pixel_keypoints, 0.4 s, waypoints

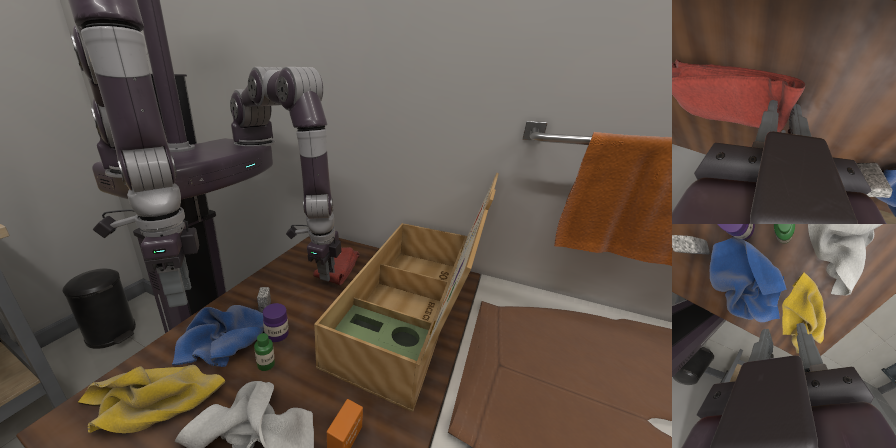R -280 120 569, 1 91 41, 27 39 -88, 36. L -25 140 910, 8 84 54, -45 52 -73, 20. Base. Camera 532, -1 -91 -41

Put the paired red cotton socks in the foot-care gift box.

R328509501 L485508489484571475494551497 B500500501
